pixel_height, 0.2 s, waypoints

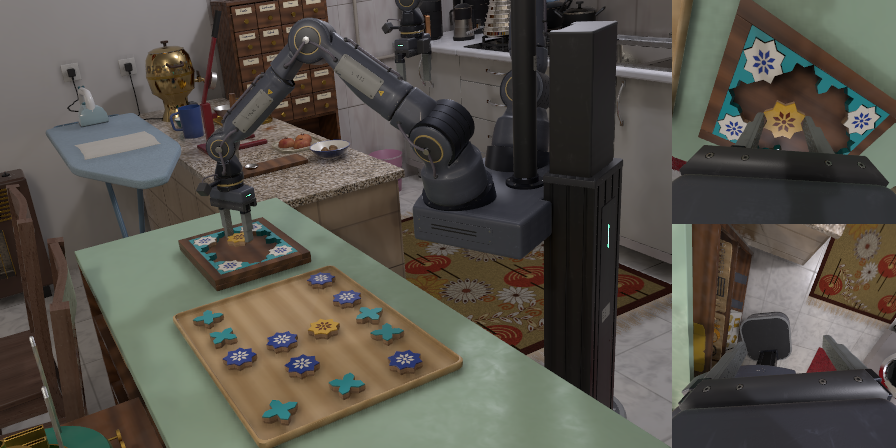R 181 377 1987, 0 100 0, 64 0 77, 110. L -301 621 1579, 0 100 -1, -79 1 61, 56. Base. Camera 694, -4 36 93, 99 11 0

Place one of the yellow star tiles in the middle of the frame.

R414080317 L234229072501503500496 B500500500
